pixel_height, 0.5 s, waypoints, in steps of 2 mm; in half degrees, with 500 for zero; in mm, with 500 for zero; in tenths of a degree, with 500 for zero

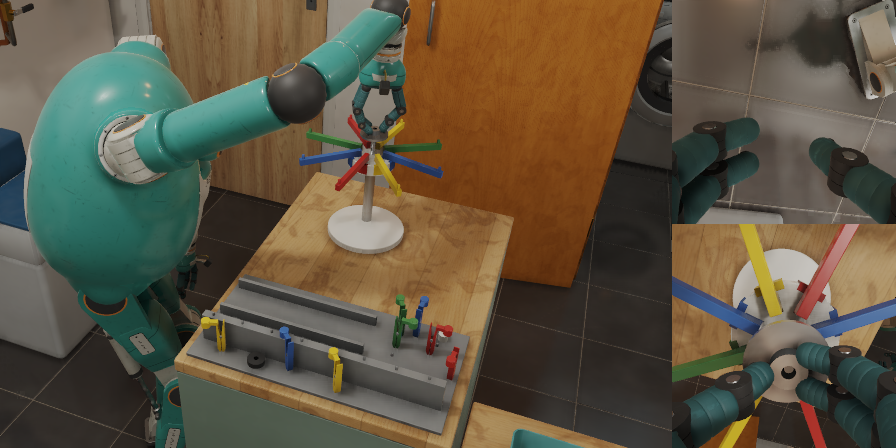R 113 662 1277, -3 100 1, -100 -3 -4, 12, tips 0 -15 145, 12 15 146, -12 14 146. L -399 1457 1661, -6 100 -8, -17 -9 -98, 30, tips 0 24 146, 12 -23 147, -12 -23 147. Base. Camera 1829, 3 58 81, 100 -5 0

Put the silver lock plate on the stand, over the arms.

R375130577500500500488t500514494i500487495m500489496 L185289186500500500501t500500500i500500500m500500500
